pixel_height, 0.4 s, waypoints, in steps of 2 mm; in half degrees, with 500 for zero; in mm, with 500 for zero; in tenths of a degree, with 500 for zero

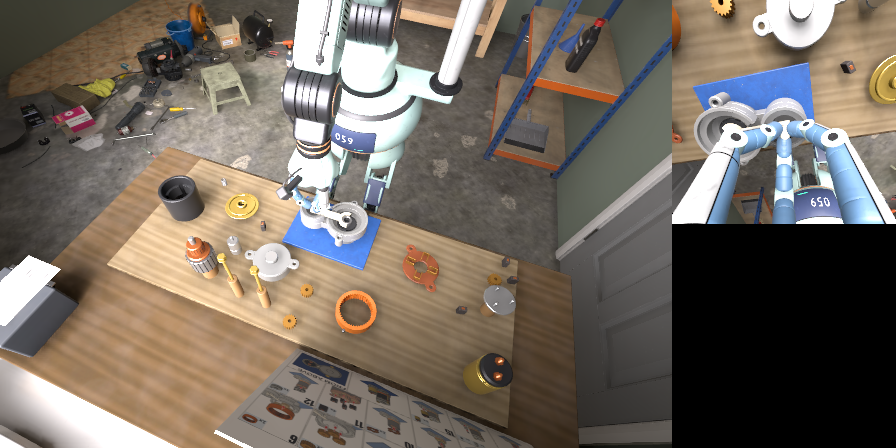R -24 541 428, 0 100 -3, -47 2 88, 6, tips 0 -10 146, 11 6 146, -10 6 146. Base. Camera 1438, 3 82 57, 100 -4 0

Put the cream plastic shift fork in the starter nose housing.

R314204446500500500494t500510495i487493493m512493493
